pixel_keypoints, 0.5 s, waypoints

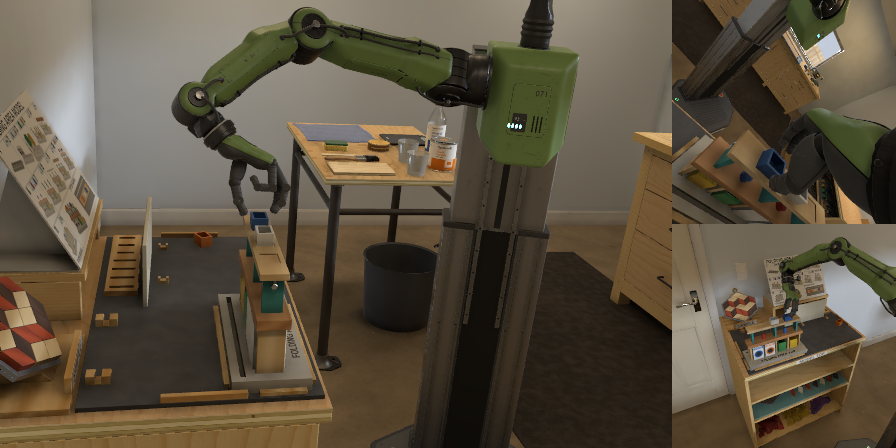R -143 -31 1367, 9 100 1, 97 -9 21, 42, tips 15 18 124, 24 75 125, 6 75 126, -10 40 67. Base. Camera 701, 8 -94 -34

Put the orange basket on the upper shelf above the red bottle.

R418346489406445489442440490t500500500i500500500m500500500r500500500 B500500500
